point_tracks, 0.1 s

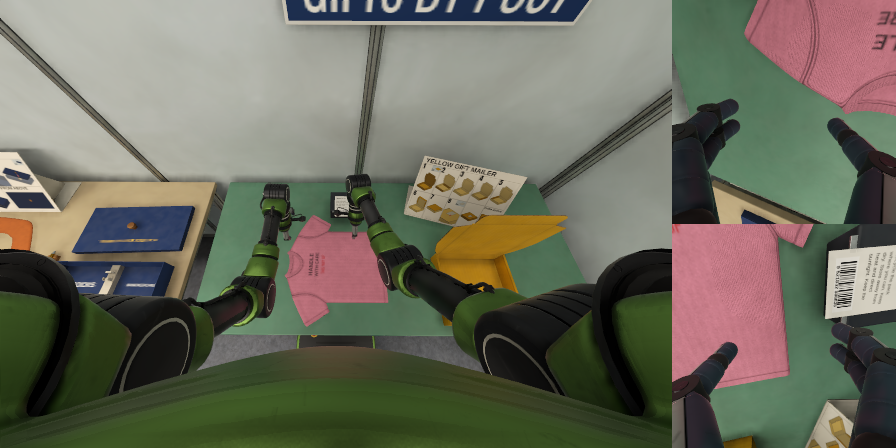R 78 0 986, 0 33 95, 1 -95 33, 96, tips 0 -58 146, 12 56 147, -12 56 147. L -202 6 974, 0 17 99, -1 99 -17, 91, tips 0 55 145, 12 -54 147, -12 -54 147. Base. Head 0 62. Camera 993, 0 -47 -88
0: (355.0, 212.9, 0.873)
1: (352.9, 235.7, 0.967)
2: (352.4, 210.7, 1.005)
3: (0.000, -0.058, 0.146)
4: (0.012, 0.056, 0.147)
5: (-0.012, 0.056, 0.147)
10: (282.3, 219.2, 0.856)
11: (288.1, 237.0, 0.965)
12: (289.2, 211.8, 0.984)
13: (0.000, 0.055, 0.145)
14: (0.012, -0.054, 0.147)
15: (-0.012, -0.054, 0.147)
base: (0.000, 0.000, 0.000)
head: (-0.001, 1.081)

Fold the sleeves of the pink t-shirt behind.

0: (363.9, 218.5, 0.876)
1: (360.8, 238.9, 0.975)
2: (360.2, 215.4, 1.007)
3: (0.000, -0.053, 0.146)
4: (0.012, 0.051, 0.147)
5: (-0.012, 0.051, 0.147)
10: (284.2, 222.2, 0.867)
11: (289.6, 240.1, 0.972)
12: (290.8, 217.1, 0.995)
13: (0.000, 0.050, 0.145)
14: (0.012, -0.050, 0.147)
15: (-0.012, -0.050, 0.147)
